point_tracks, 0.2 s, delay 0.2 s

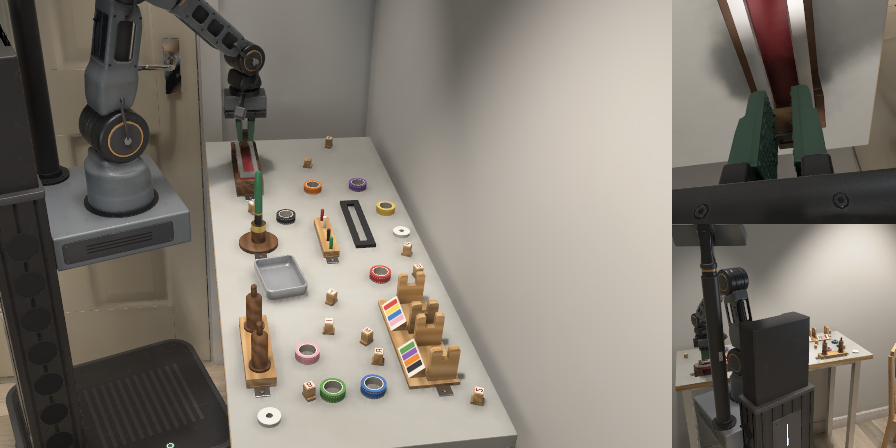R -213 -212 1846, -5 86 51, -98 5 -18, 14. Base. Camera 1729, 5 -85 -52
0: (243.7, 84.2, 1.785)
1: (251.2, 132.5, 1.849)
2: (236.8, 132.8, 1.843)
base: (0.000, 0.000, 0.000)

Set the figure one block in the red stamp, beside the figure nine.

0: (244.0, 90.7, 1.794)
1: (248.5, 138.6, 1.857)
2: (240.0, 138.8, 1.853)
